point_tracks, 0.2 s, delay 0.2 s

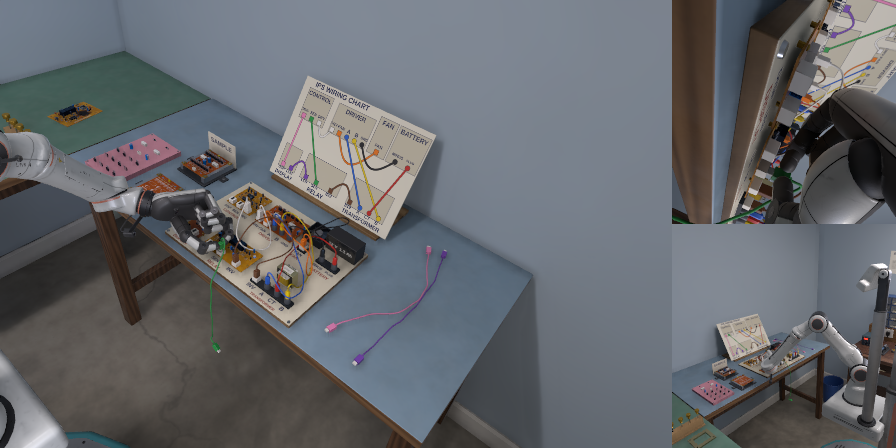R -278 54 1172, 70 68 -21, 63 -46 63, 0, tips 24 53 154, 26 81 156, 9 64 89, -14 61 79, -31 60 72. Base. Camera 1719, 11 -74 -66
0: (191.1, 212.1, 1.197)
1: (219.1, 247.1, 1.166)
2: (225.4, 243.1, 1.178)
3: (0.024, 0.053, 0.154)
4: (0.026, 0.081, 0.156)
5: (0.009, 0.064, 0.089)
6: (-0.014, 0.061, 0.079)
7: (-0.031, 0.060, 0.072)
base: (0.000, 0.000, 0.000)

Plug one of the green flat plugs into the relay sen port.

0: (191.4, 212.5, 1.197)
1: (219.4, 247.4, 1.165)
2: (225.7, 243.5, 1.178)
3: (0.027, 0.065, 0.149)
4: (0.028, 0.069, 0.150)
6: (-0.014, 0.062, 0.079)
7: (-0.031, 0.059, 0.072)
